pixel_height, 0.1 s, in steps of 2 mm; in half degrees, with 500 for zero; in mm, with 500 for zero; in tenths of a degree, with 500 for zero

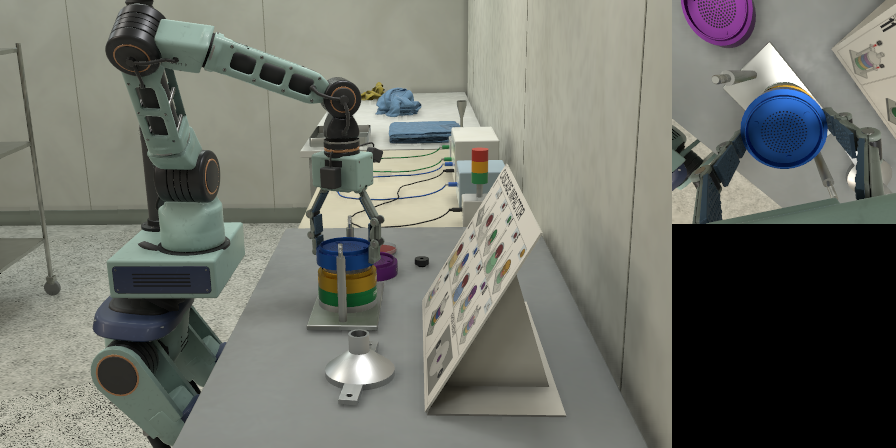R 1 469 1435, 0 100 -1, 85 -1 -53, 107. Base. Camera 1442, -1 28 96, 100 4 0

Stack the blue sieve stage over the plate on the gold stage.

R345252484500500500492 B500500500
